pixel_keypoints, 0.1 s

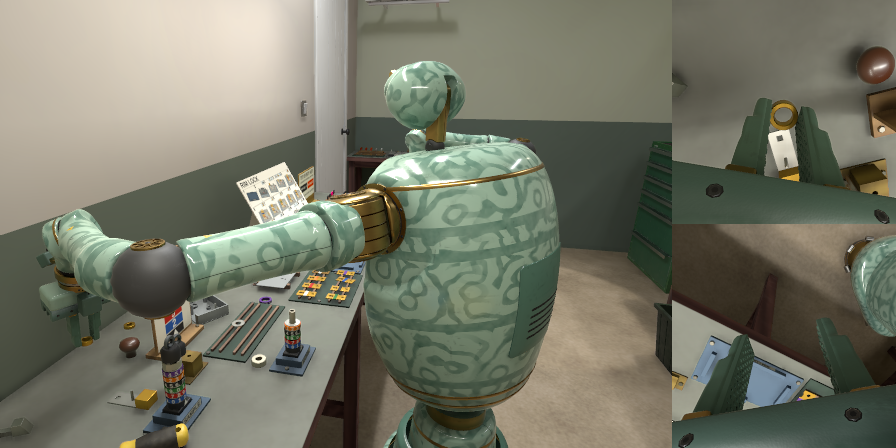R 256 -60 1388, -1 95 30, 51 26 -82, 50. L -464 207 805, -16 89 43, 64 -23 73, 21. Base. Camera 558, 0 -95 -30

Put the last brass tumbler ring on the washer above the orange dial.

R581415500 L266572458279652454267659475 B500500500
